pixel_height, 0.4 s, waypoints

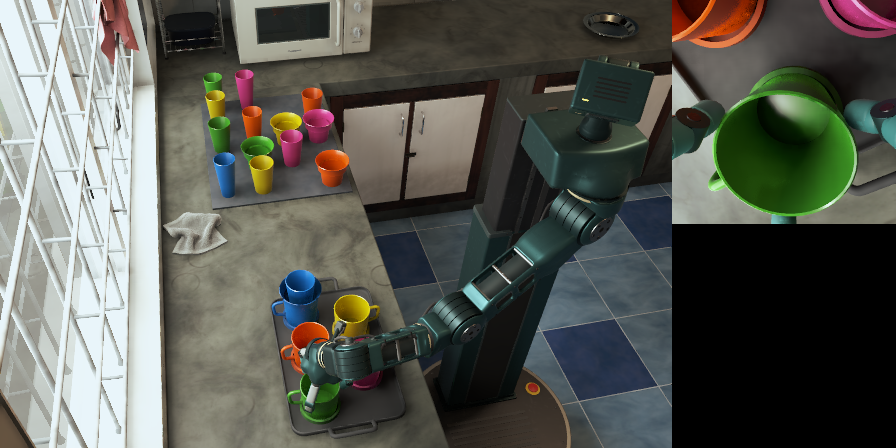R -17 1288 815, -9 99 12, 62 15 -77, 87, tips 0 -51 152, 45 26 152, -45 26 153. Base. Camera 1375, 1 69 72, 100 -1 0

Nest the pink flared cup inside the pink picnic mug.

R318372128499500500510t500493500i505503500m495503500 B500500500
